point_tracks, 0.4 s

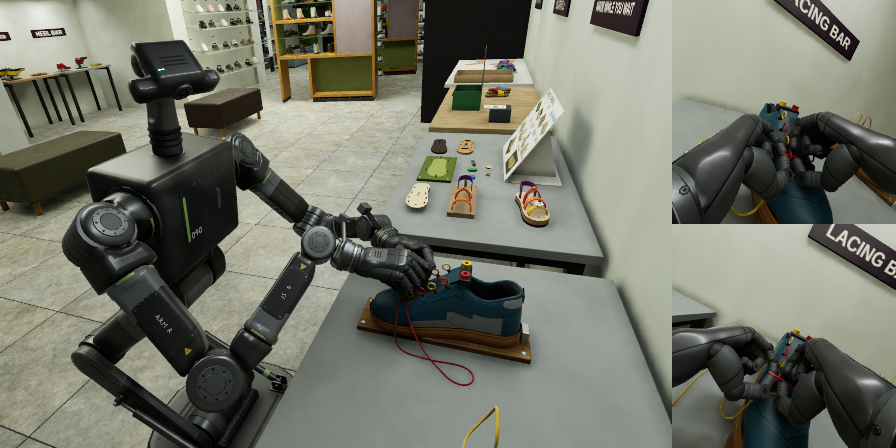R 165 129 825, 61 68 41, 76 -36 -54, 5, tips 18 33 107, 18 61 108, 6 44 72, -10 40 65, -22 39 57. L 167 123 836, -8 76 -65, -89 24 39, 0, tips 18 -38 105, 19 -52 107, 7 -45 63, -10 -42 56, -22 -42 51. Base. Camera 607, -6 -88 -47
0: (382.3, 247.0, 0.776)
1: (409.5, 286.7, 0.832)
2: (419.8, 283.4, 0.819)
3: (0.018, 0.033, 0.107)
4: (0.018, 0.061, 0.108)
5: (0.006, 0.044, 0.072)
6: (-0.010, 0.040, 0.065)
7: (-0.022, 0.039, 0.057)
10: (411.9, 237.0, 0.914)
11: (409.9, 282.5, 0.840)
12: (419.1, 280.7, 0.832)
13: (0.018, -0.038, 0.105)
14: (0.019, -0.052, 0.107)
15: (0.007, -0.045, 0.063)
16: (-0.010, -0.042, 0.056)
17: (-0.022, -0.042, 0.051)
base: (0.000, 0.000, 0.000)

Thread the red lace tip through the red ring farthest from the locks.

0: (378.6, 242.9, 0.772)
1: (406.0, 282.9, 0.828)
2: (416.8, 279.4, 0.814)
5: (0.006, 0.044, 0.074)
7: (-0.022, 0.039, 0.058)
10: (412.8, 234.5, 0.922)
11: (410.8, 279.5, 0.848)
12: (419.9, 277.7, 0.841)
13: (0.018, -0.043, 0.103)
14: (0.020, -0.047, 0.104)
15: (0.007, -0.045, 0.064)
16: (-0.010, -0.043, 0.055)
